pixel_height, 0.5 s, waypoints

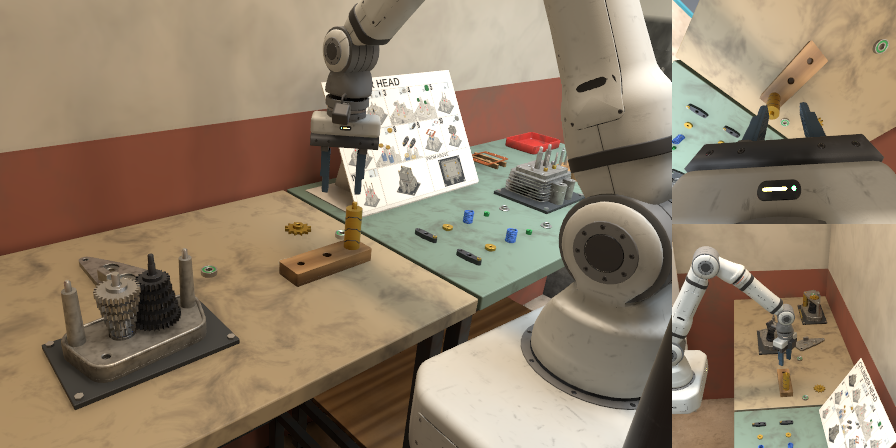R 29 341 891, 0 100 0, -100 0 4, 44. Base. Camera 496, 2 42 91, 100 -6 0

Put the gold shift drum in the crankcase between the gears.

R356187141500488500500
